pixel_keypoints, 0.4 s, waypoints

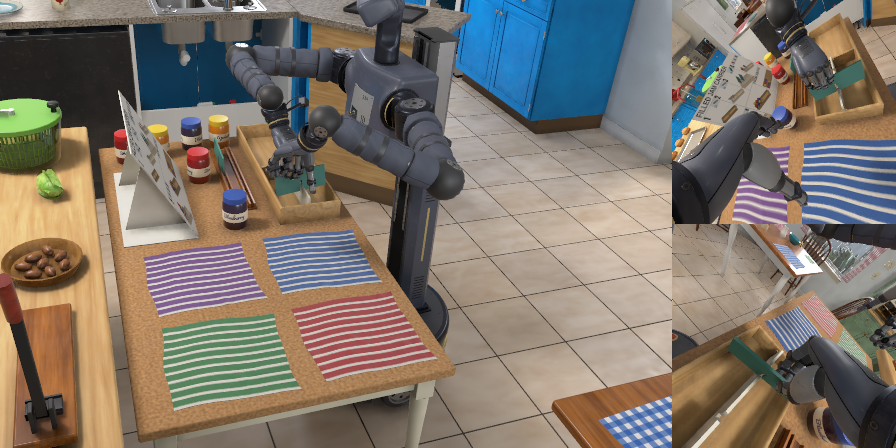R -117 -141 1999, -5 87 50, 59 43 -69, 0, tips 11 37 125, 22 52 125, 4 51 125, -11 47 121, -28 49 109. L -97 -108 1745, -5 85 52, 70 40 -59, 96, tips 15 12 123, 21 -106 124, 4 -106 125, -13 -107 122, -28 -104 102. Base. Camera 1035, 5 -85 -52

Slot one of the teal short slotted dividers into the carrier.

R458373504456429504460433504t499531485i497487494m501496498r501494496l500500500 L461366500t500500500 B500500501
